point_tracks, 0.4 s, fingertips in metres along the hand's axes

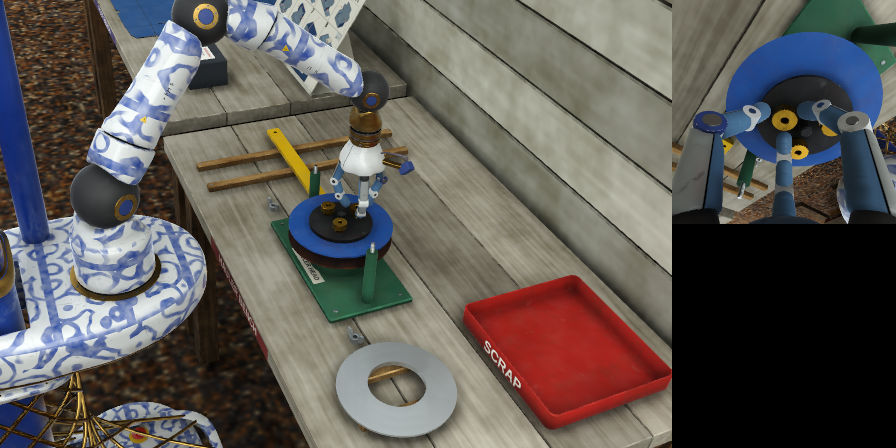R 44 -40 1577, -6 79 61, -81 31 -49, 34, tips 0 -25 146, 22 12 146, -21 12 147. Base. Camera 1063, 6 -79 -61
0: (362.2, 152.0, 1.504)
1: (367.8, 198.8, 1.590)
2: (346.4, 206.9, 1.564)
3 thumb: (0.000, -0.025, 0.146)
4 index: (0.022, 0.012, 0.146)
5 middle: (-0.021, 0.012, 0.147)
base: (0.000, 0.000, 0.000)

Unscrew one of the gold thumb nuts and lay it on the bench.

0: (361.8, 153.1, 1.507)
1: (369.9, 203.2, 1.584)
2: (344.1, 205.0, 1.574)
3 thumb: (0.000, -0.024, 0.146)
